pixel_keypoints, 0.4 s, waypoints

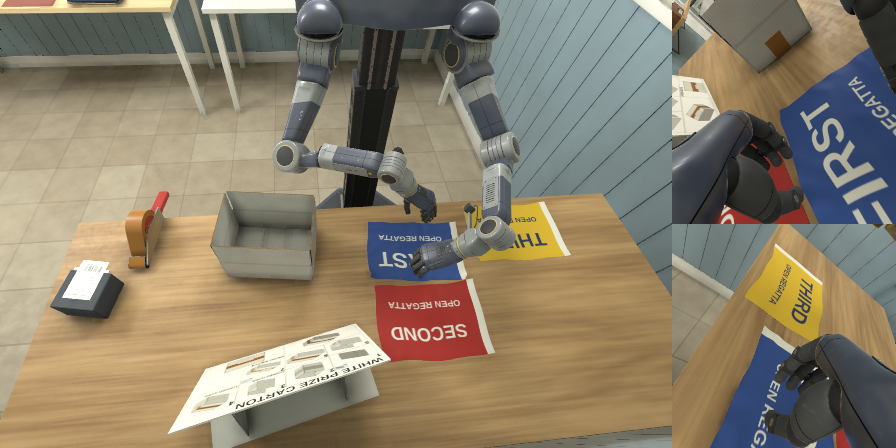R 255 -40 1032, -4 54 84, 100 6 0, 31, tips 15 24 124, 22 70 125, 4 70 125, -13 70 121, -27 72 109. L 267 120 963, -3 54 84, 100 2 3, 31, tips 15 -24 124, 21 -70 125, 4 -69 125, -13 -71 122, -28 -72 109. Base. Camera 1745, 3 -54 -84

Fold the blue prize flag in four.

R587462561570494555585495556t500500500i500501500r500500500l500500500 L596540539592567535578567535t500500500i500500500m500500500r500500500l500500500 B500500500
